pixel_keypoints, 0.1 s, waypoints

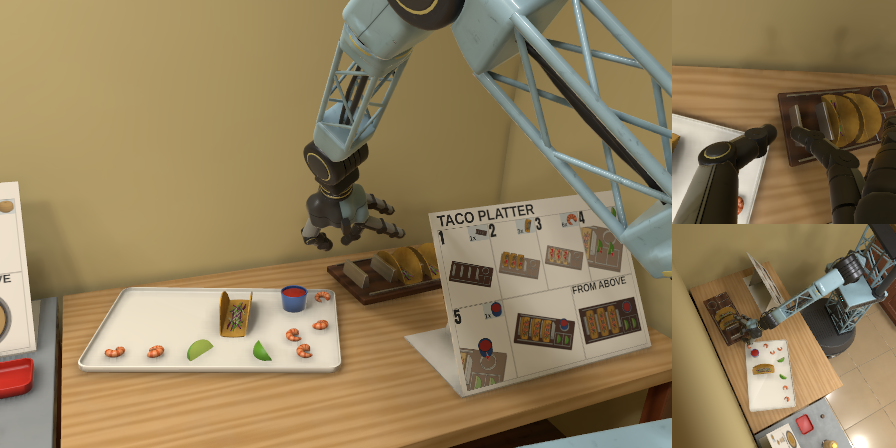R 2 33 1212, 1 54 84, 95 -25 16, 17, tips 0 -21 176, 30 124 157, 0 19 179, -30 125 157. Camera 1461, 4 -93 -37

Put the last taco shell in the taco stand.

R458483460455536464470532462t500500500i500499501m500501499r500500499
